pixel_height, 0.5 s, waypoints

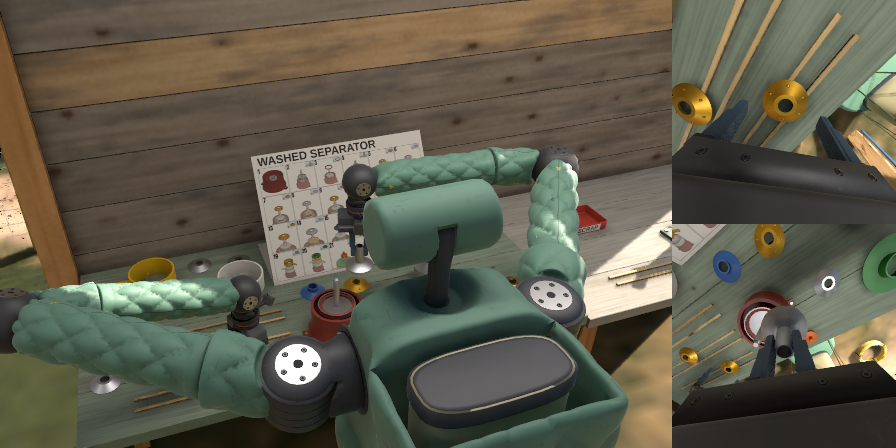R 44 954 1358, 0 100 1, 100 0 2, 23. L -238 1134 1150, -1 100 0, 66 1 -75, 96. Base. Camera 1199, -1 54 84, 100 2 0

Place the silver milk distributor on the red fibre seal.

R335258241500500501490 L249357064500500500499 B500500500
